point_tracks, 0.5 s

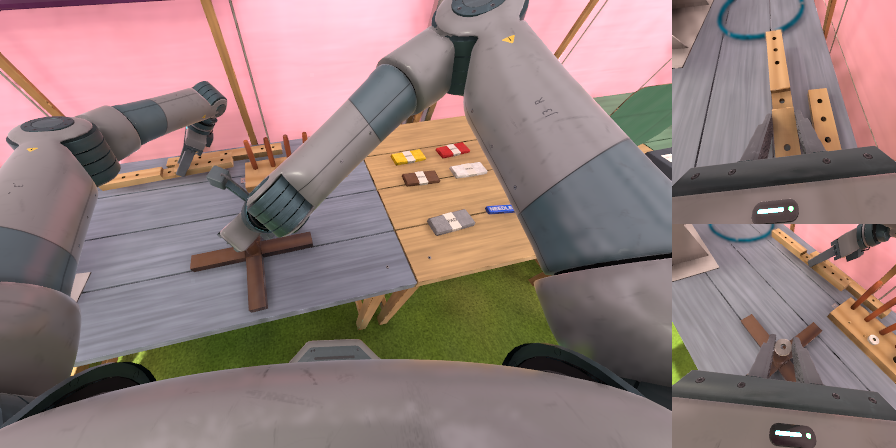R -224 3 534, -57 11 82, 53 -70 47, 30. L -505 -186 764, -63 57 53, -27 -80 54, 40. Base. Camera 582, 0 -56 -83
0: (252.1, 217.2, 0.436)
1: (229.3, 232.1, 0.522)
2: (245.4, 216.6, 0.546)
10: (192.4, 138.4, 0.700)
11: (181.8, 160.2, 0.780)
12: (180.3, 172.4, 0.748)
base: (0.000, 0.000, 0.000)

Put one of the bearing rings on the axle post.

0: (256.1, 226.6, 0.460)
1: (238.5, 234.6, 0.553)
2: (244.5, 228.6, 0.563)
10: (192.4, 138.2, 0.700)
11: (181.6, 161.0, 0.776)
12: (180.3, 171.1, 0.750)
